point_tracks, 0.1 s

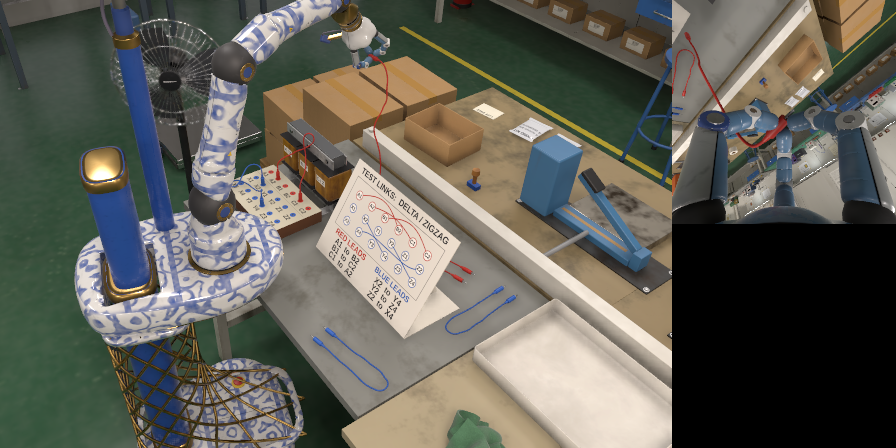R 99 -451 1805, 40 35 85, 48 -87 14, 11, tips 0 -16 132, 12 6 131, -10 6 132. Base. Camera 1359, 1 -76 -65
0: (355.4, 28.8, 1.703)
1: (369.3, 60.2, 1.803)
2: (374.7, 50.6, 1.807)
3: (0.000, -0.016, 0.132)
4: (0.012, 0.006, 0.131)
5: (-0.010, 0.006, 0.132)
base: (0.000, 0.000, 0.000)

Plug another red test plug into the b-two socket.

0: (354.9, 28.3, 1.703)
1: (370.0, 57.9, 1.803)
2: (373.5, 51.7, 1.806)
3: (0.000, -0.011, 0.129)
4: (0.011, 0.004, 0.132)
5: (-0.009, 0.003, 0.131)
